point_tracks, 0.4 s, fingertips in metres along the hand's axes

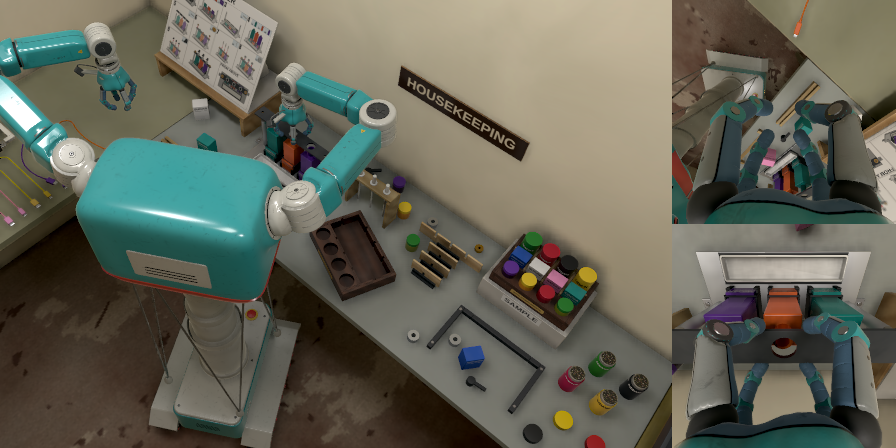R -129 -273 1851, -4 56 83, -6 -83 56, 54, tips 0 -34 122, 34 0 123, 0 34 122, -34 0 123. L -605 -344 1742, -3 57 82, -67 -62 41, 35, tips 0 24 123, 24 0 123, 0 -24 123, -24 0 123. Base. Camera 1545, 4 -56 -83
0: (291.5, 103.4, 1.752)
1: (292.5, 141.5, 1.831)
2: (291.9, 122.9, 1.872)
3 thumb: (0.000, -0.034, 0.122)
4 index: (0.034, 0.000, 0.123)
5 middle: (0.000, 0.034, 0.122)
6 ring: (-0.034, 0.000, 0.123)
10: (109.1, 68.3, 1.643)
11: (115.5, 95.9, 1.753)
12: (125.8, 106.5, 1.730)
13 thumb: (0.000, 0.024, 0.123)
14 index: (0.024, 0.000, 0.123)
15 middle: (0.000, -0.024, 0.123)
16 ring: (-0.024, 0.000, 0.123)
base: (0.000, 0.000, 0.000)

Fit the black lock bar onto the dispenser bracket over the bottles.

0: (291.9, 104.7, 1.757)
1: (292.8, 140.9, 1.840)
2: (292.3, 126.0, 1.873)
3 thumb: (0.000, -0.013, 0.115)
4 index: (0.006, -0.001, 0.112)
5 middle: (-0.002, 0.006, 0.111)
6 ring: (-0.006, -0.001, 0.112)
10: (109.1, 68.3, 1.643)
11: (115.5, 95.9, 1.753)
12: (125.8, 106.5, 1.731)
base: (0.000, 0.000, -0.001)
